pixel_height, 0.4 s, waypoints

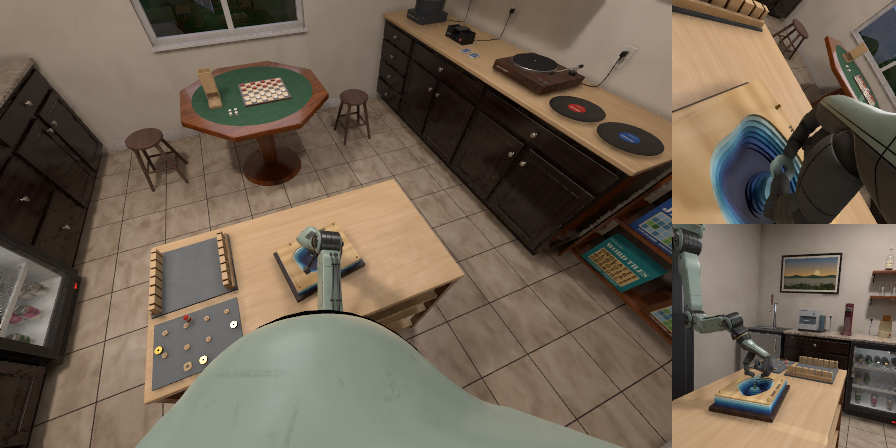R -86 868 505, 16 98 13, -70 2 71, 13, tips 23 33 129, 24 76 130, 8 54 78, -13 50 69. Base. Camera 954, 0 80 59, 100 0 0

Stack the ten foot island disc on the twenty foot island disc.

R320247083502508497487t500503498i500498499m500500500r500499501 B500500500
